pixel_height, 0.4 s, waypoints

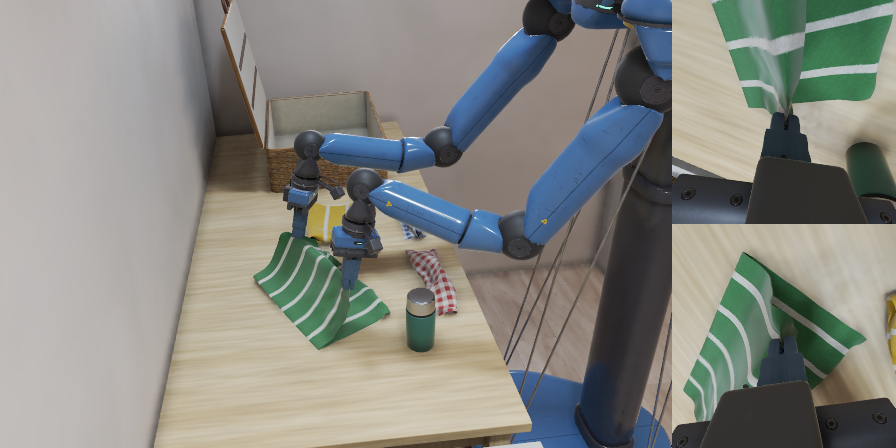R -140 806 1306, -20 97 -12, 24 16 96, 2. L -22 806 1090, -20 97 -12, 96 22 16, 2. Base. Camera 926, -3 52 86, 100 6 0

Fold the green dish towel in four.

R313237085508500486498 L362287084509500486498 B500500500
